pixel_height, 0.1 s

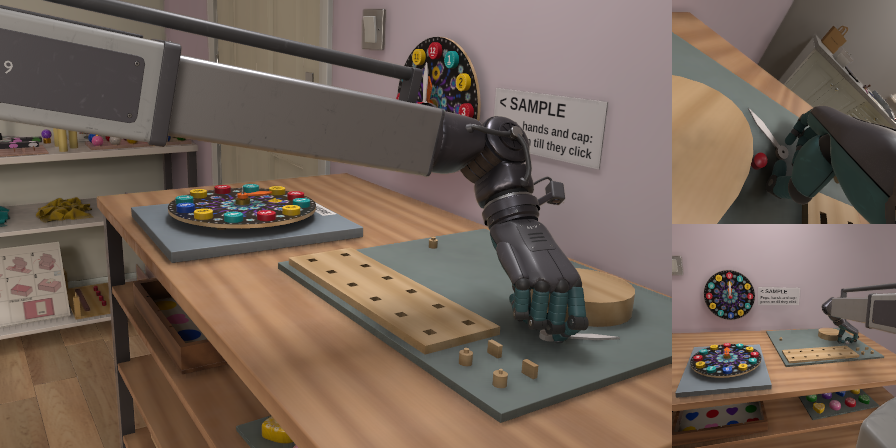R 245 340 729, 1 100 -4, 33 -4 -94, 11, tips 18 27 104, 18 69 105, 6 36 87, -9 31 78, -18 33 70. Base. Camera 350, 1 27 96, 100 -2 0

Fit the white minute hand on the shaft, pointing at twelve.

R542342004500500500501t500500500i500500500m500500500r500500500l500500500 B500500500
